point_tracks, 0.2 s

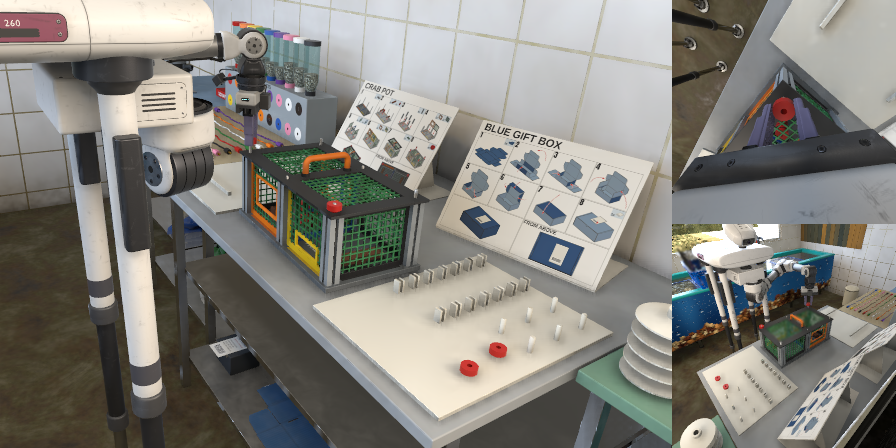R -207 -208 1413, -7 91 41, 10 -40 91, 28. Base. Camera 1405, 6 -91 -41
0: (250.2, 88.0, 1.365)
1: (247.5, 140.3, 1.392)
2: (252.1, 135.0, 1.435)
base: (0.000, 0.000, 0.000)

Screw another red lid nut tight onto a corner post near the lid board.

0: (250.0, 91.5, 1.368)
1: (248.9, 141.9, 1.408)
2: (250.8, 139.7, 1.426)
